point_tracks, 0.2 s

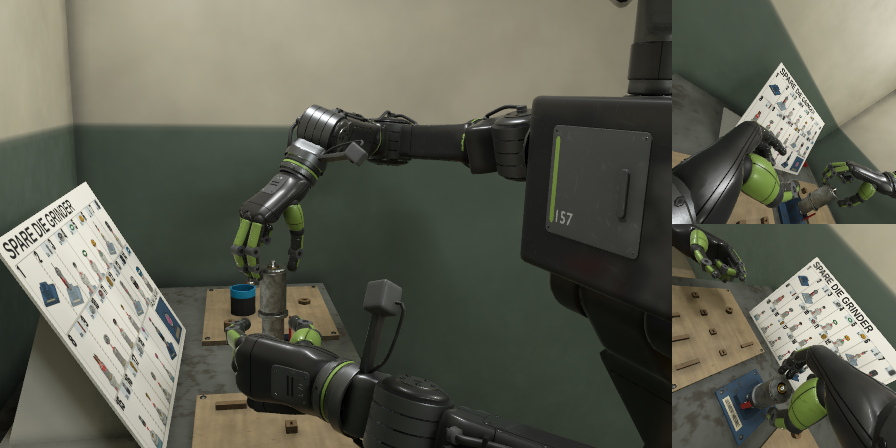R -92 63 939, 0 98 22, -77 14 -62, 50, tips 15 14 124, 24 79 126, 7 80 125, -10 40 66, -21 39 60. L -73 111 695, -15 -21 97, 99 -1 15, 25, tips 15 -19 124, 15 -74 125, 7 -43 74, -10 -40 66, -21 -39 59. Base. Camera 415, 2 -98 -20
0: (271.2, 185.7, 0.912)
1: (292.0, 261.6, 0.960)
2: (252.4, 270.0, 0.917)
3: (0.015, 0.014, 0.124)
4: (0.024, 0.079, 0.126)
5: (0.007, 0.080, 0.125)
6: (-0.010, 0.040, 0.066)
7: (-0.021, 0.039, 0.060)
10: (275.3, 372.0, 0.579)
11: (289.1, 323.7, 0.698)
12: (248.2, 325.2, 0.691)
13: (0.015, -0.019, 0.124)
14: (0.015, -0.074, 0.125)
15: (0.007, -0.043, 0.074)
16: (-0.010, -0.040, 0.066)
17: (-0.021, -0.039, 0.059)
base: (0.000, 0.000, 0.000)

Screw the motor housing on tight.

0: (269.9, 185.4, 0.913)
1: (284.4, 260.1, 0.968)
2: (257.4, 271.6, 0.908)
4: (0.024, 0.080, 0.126)
10: (274.4, 372.7, 0.578)
11: (288.3, 324.2, 0.697)
12: (247.5, 325.7, 0.691)
14: (0.015, -0.075, 0.126)
